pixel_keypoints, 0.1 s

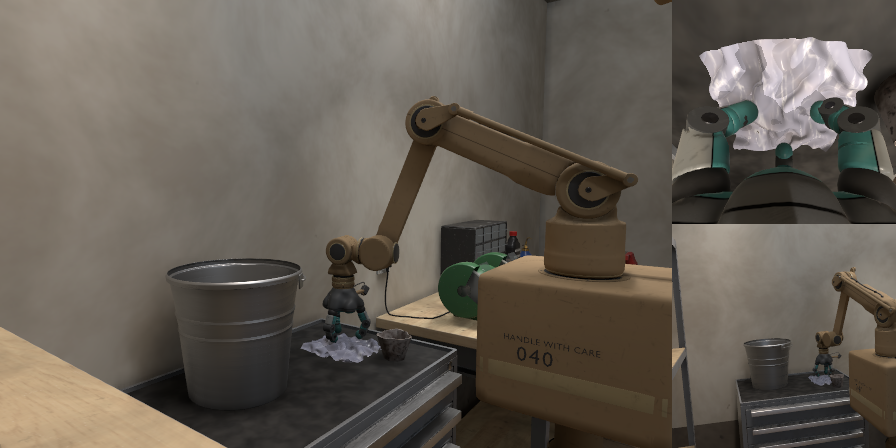R 20 284 1261, 1 100 10, 37 9 -92, 62, tips 0 -41 119, 36 21 119, -36 21 119. Camera 445, 0 -100 -9

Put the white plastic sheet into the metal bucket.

R506595500500654503513669497t500500500i500500500m500500500
